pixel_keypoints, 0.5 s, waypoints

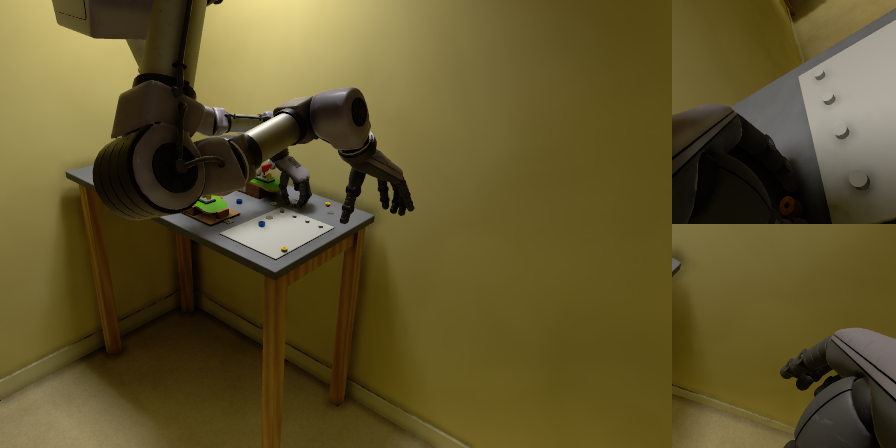R 62 -24 867, -8 90 43, 77 -21 60, 96, tips 15 -12 123, 26 105 124, 5 106 125, -16 106 122, -40 102 103. L -131 -68 1403, -8 90 43, -94 -22 28, 22, tips 15 -28 125, 22 -65 125, 5 -66 126, -11 -40 66, -27 -38 59. Base. Camera 1348, 8 -90 -43

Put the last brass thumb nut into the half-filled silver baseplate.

L458410500453465499461468502t500494500i499506500m500506500r500500499l500500499 B500500500
